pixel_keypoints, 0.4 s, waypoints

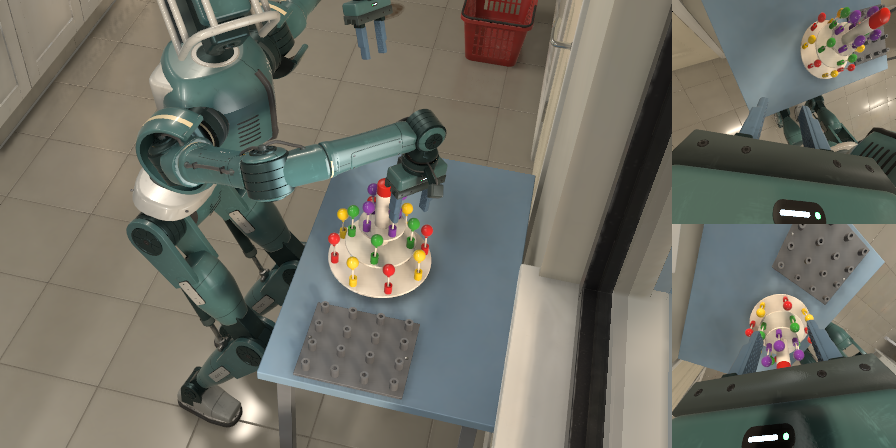R 146 -27 1807, -8 69 72, -86 32 -40, 62. L 87 -395 2077, 17 91 39, -71 38 -59, 44. Base. Camera 1577, 2 -69 -72

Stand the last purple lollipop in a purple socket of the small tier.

R581419503588475502555495502 L529163500
